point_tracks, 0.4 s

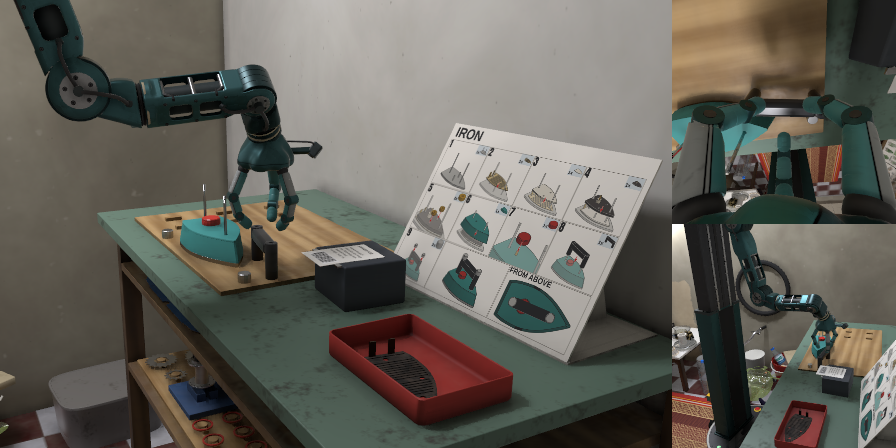R -123 -9 1317, -1 97 26, -17 26 -95, 52, tips 0 -34 152, 30 17 152, -30 17 152. Base. Camera 440, 1 -96 -26
0: (264.8, 151.1, 1.286)
1: (270.9, 213.2, 1.351)
2: (260.3, 223.3, 1.283)
3: (0.000, -0.034, 0.152)
4: (0.030, 0.017, 0.152)
5: (-0.030, 0.017, 0.152)
base: (0.000, 0.000, 0.000)

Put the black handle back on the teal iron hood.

0: (265.6, 168.2, 1.293)
1: (271.8, 229.1, 1.358)
2: (260.7, 240.0, 1.290)
3: (0.000, -0.033, 0.152)
4: (0.030, 0.018, 0.152)
